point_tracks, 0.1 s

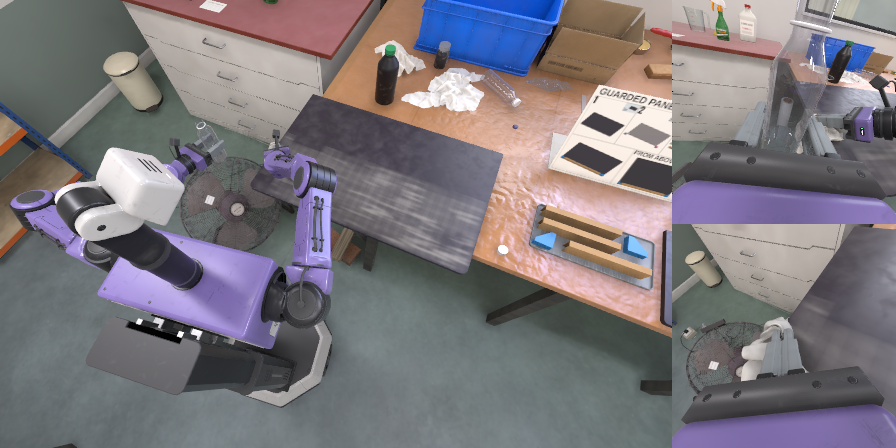R -233 -299 1238, -18 -47 86, 97 -23 7, 3. L -436 -300 1126, 55 -69 47, 83 48 -27, 50. Base. Camera 1823, -4 -44 -90
0: (276.8, 156.5, 1.134)
1: (273.6, 148.5, 1.237)
2: (279.3, 147.2, 1.239)
10: (189.1, 159.9, 1.070)
11: (221.8, 144.3, 1.117)
12: (207.7, 136.3, 1.135)
base: (0.000, 0.000, 0.000)

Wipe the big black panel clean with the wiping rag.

0: (277.3, 157.2, 1.140)
1: (274.5, 149.4, 1.244)
2: (279.4, 148.3, 1.246)
10: (189.4, 159.6, 1.071)
11: (221.4, 143.7, 1.119)
12: (208.6, 136.4, 1.136)
